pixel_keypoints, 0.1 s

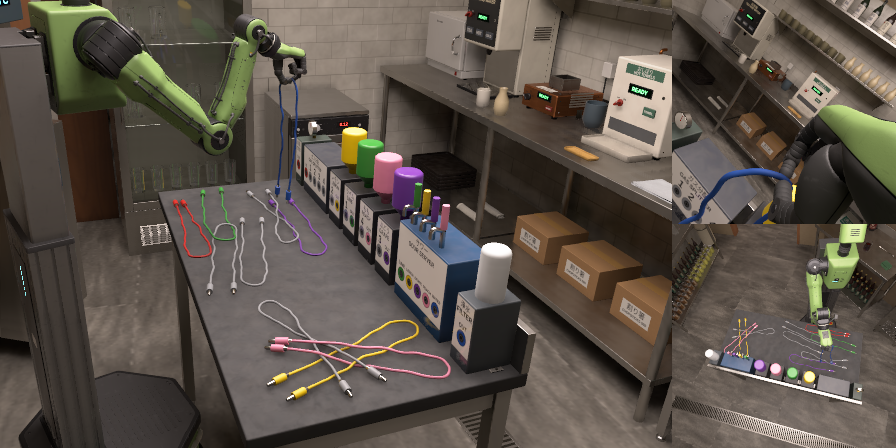R -116 -391 1824, 17 80 58, 73 -50 47, 0, tips 18 35 107, 20 52 109, 6 44 65, -10 42 57. Base. Camera 845, 4 -90 -42

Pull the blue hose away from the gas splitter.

R448215495454280494461275496t500505498i500495497m500500500r500500501 B500500500
